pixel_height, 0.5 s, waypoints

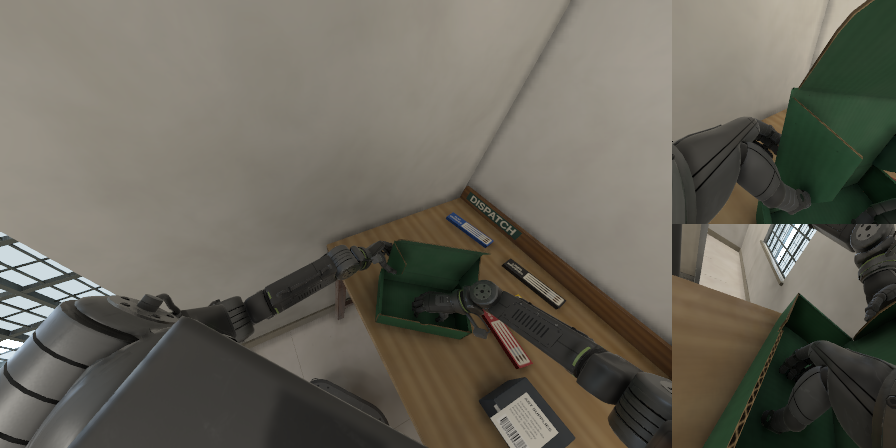R 282 716 234, -3 100 -5, -95 -1 32, 50, tips 12 7 104, 18 69 105, 3 69 104, -10 71 102, -23 73 92. L 180 602 366, 77 62 -16, -21 1 -98, 57, tips 14 -1 104, 18 -71 105, 3 -70 105, -11 -71 102, -23 -73 92. Base. Head 24 49. Camera 730, 0 76 65, 100 0 0

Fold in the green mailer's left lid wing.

R425317007505500499498t501503501i500501500m500500501r500500500l500500500 L389259124500500500495t498495501i500499500m500499500r500500500l500500500 B500500500
